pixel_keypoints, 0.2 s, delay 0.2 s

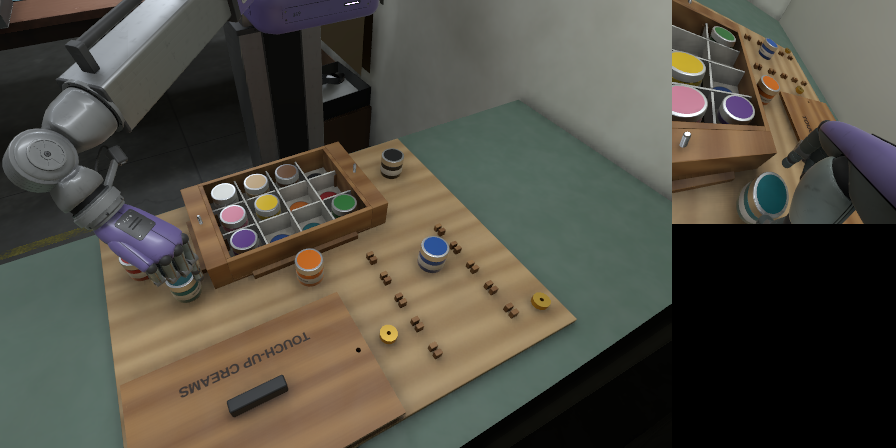R -250 71 609, 0 66 75, 95 23 -21, 33, tips 15 12 122, 15 83 123, 7 36 87, -9 31 78, -18 32 70. Base. Camera 1384, 0 -66 -75

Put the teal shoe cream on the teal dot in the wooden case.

R318503525333569520357581522t500504500i500496500m500500500r500500499l500501500 B500500500
